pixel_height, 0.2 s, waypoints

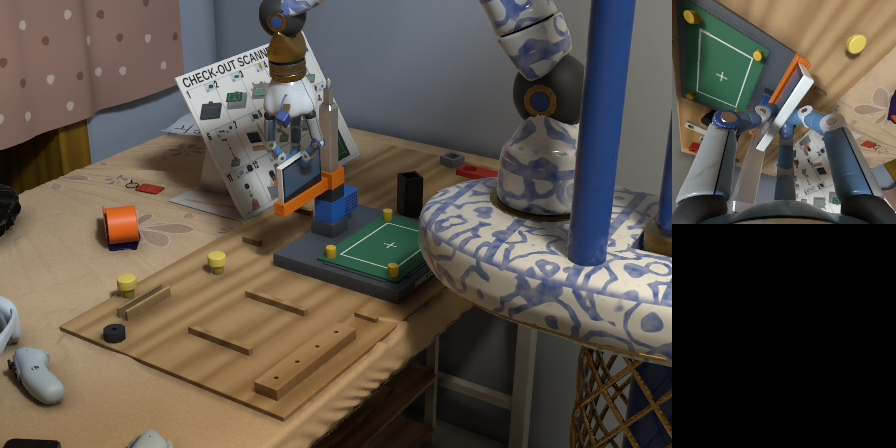R -71 625 1621, 6 99 10, -82 -1 57, 6, tips 0 -16 146, 6 6 143, -5 7 143. Base. Camera 829, 0 42 91, 100 1 0

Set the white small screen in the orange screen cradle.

R294158202496500498497t500520489i484488486m516488487 B499500500
